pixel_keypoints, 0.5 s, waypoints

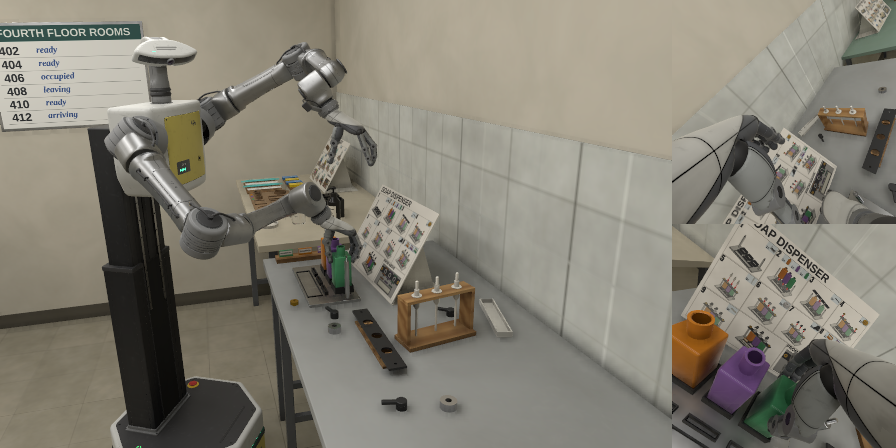R 17 103 1643, 1 95 30, 97 -9 24, 46, tips 13 16 134, 24 79 135, 6 79 135, -11 79 131. L 41 -184 1542, 2 95 30, -97 -5 24, 104, tips 9 10 133, 25 -112 135, 6 -113 135, -11 -113 131. Base. Camera 1550, -3 -95 -30

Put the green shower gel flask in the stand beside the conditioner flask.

R504493500492551499517546500t499494500i500507500m500507500r500507500 L512342500493404500534405500 B500500499
